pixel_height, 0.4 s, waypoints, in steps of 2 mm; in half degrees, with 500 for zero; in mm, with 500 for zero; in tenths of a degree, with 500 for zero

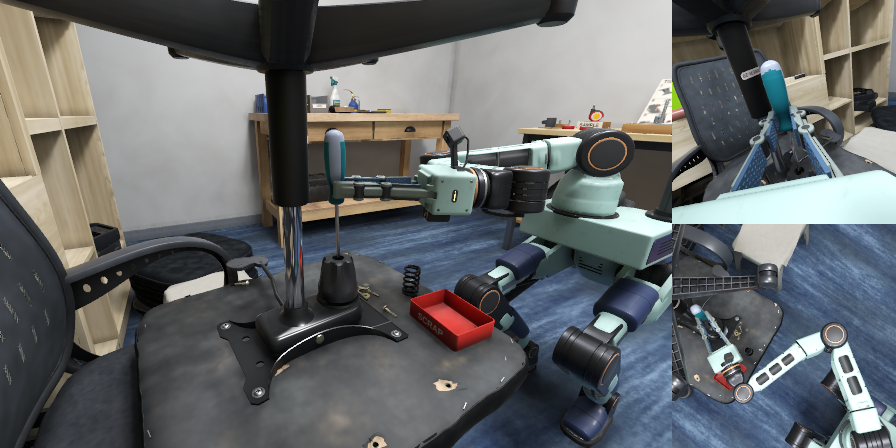R 17 110 486, -100 -1 -3, -3 -1 100, 21. Base. Camera 886, 0 33 94, 100 0 0

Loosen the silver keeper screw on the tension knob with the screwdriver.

R345188387500500500479 B500500500
